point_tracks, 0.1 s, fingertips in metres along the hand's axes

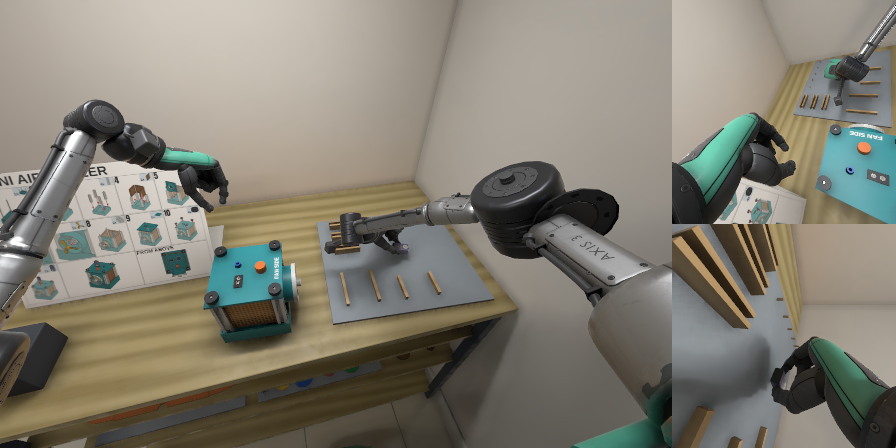R 175 63 759, 70 59 41, 14 -67 73, 10, tips 15 29 124, 15 64 125, 7 44 64, -10 41 57, -22 41 52. L -255 -46 559, 13 79 59, -59 54 -60, 6, tips 15 -32 124, 16 -63 125, 7 -43 74, -9 -40 66, -22 -39 59. Base. Head -14 41. Camera 608, 1 -74 -68
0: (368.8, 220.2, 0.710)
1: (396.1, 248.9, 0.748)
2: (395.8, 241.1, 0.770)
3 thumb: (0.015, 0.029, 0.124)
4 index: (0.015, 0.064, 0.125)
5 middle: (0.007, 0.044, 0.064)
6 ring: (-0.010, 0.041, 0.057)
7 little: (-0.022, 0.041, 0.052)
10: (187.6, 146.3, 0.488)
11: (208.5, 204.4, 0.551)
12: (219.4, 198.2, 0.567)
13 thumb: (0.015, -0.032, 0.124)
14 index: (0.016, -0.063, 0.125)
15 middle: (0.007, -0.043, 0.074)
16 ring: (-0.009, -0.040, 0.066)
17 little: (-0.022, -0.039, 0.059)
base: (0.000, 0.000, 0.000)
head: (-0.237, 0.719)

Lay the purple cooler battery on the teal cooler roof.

0: (368.3, 219.5, 0.706)
1: (395.1, 247.4, 0.749)
2: (394.9, 242.3, 0.763)
3 thumb: (0.015, 0.037, 0.121)
4 index: (0.016, 0.056, 0.123)
5 middle: (0.007, 0.045, 0.062)
6 ring: (-0.011, 0.042, 0.056)
7 little: (-0.021, 0.041, 0.052)
10: (187.6, 146.5, 0.487)
11: (208.4, 204.6, 0.551)
12: (219.4, 198.3, 0.567)
15 middle: (0.006, -0.044, 0.074)
17 little: (-0.021, -0.039, 0.059)
head: (-0.235, 0.719)
